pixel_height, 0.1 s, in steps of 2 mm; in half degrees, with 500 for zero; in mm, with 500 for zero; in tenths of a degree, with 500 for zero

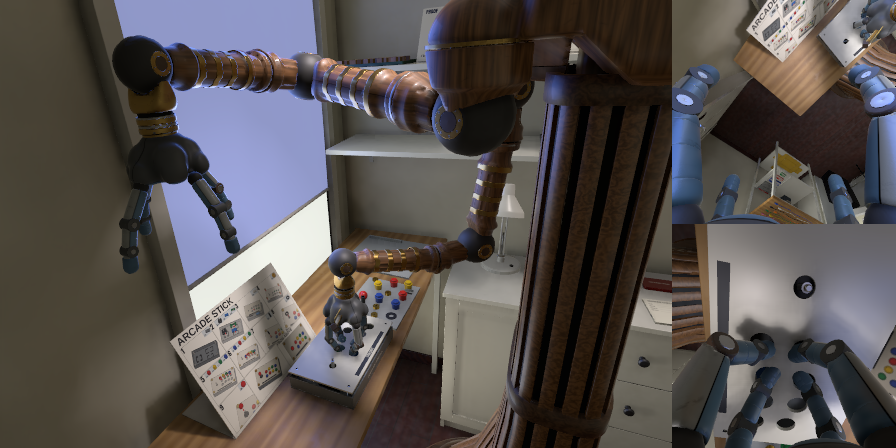R -22 807 949, -1 100 -2, -48 1 88, 35, tips 0 -27 177, 19 1 177, 1 27 177, -18 -1 177. L -290 273 635, 0 100 0, 47 0 88, 195, tips 0 110 179, 110 0 179, 0 -110 179, -110 0 179. Base. Camera 1722, -3 39 92, 100 7 0

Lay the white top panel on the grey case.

R347345456500500500486t501519490i478494487m496474485r522506487 L184234725500500500500 B500500500
